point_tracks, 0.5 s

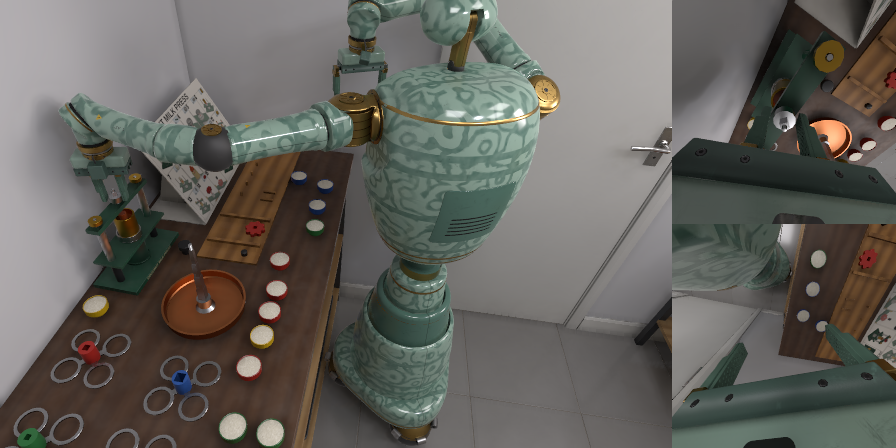R 60 -344 1161, -3 74 67, -96 17 -22, 110. L -529 -69 1039, -4 75 66, 99 -6 12, 36. Base. Camera 892, 4 -74 -67
0: (360.5, 49.1, 1.080)
1: (380.4, 92.0, 1.175)
2: (334.2, 96.9, 1.146)
10: (97.6, 151.3, 0.960)
11: (125.9, 193.7, 1.043)
12: (101.3, 194.8, 1.036)
base: (0.000, 0.000, 0.000)

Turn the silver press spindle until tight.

0: (360.5, 49.1, 1.080)
1: (380.4, 92.0, 1.175)
2: (334.1, 96.9, 1.146)
10: (97.8, 151.2, 0.959)
11: (118.5, 197.0, 1.032)
12: (109.3, 190.9, 1.047)
